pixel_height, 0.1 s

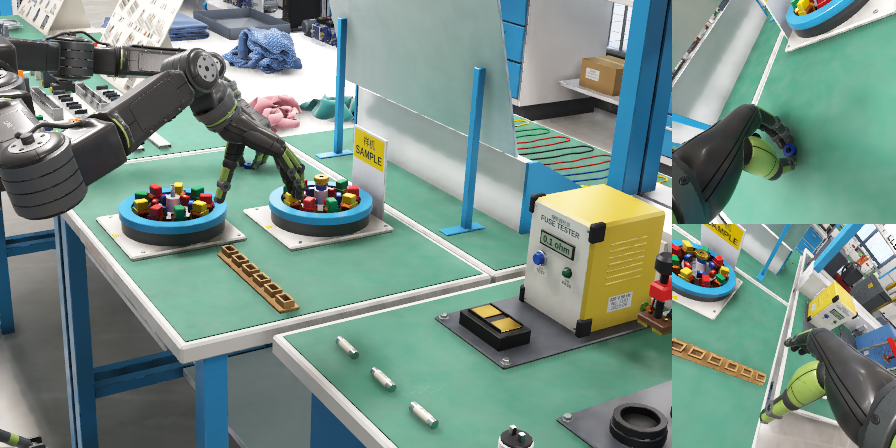R -104 542 1442, 0 100 1, 93 0 36, 96, tips 15 -12 123, 21 106 124, 4 106 125, -13 107 122, -28 104 102. L -167 718 2103, 0 100 1, -94 0 34, 16, tips 15 -28 125, 24 -60 125, 7 -59 126, -10 -40 66, -22 -39 60. Base. Camera 733, 1 38 93, 100 -3 0

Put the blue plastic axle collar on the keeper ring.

R257191192 L248157026500504500484t500496500i500504500m499501500r500500500l500500500 B500500500
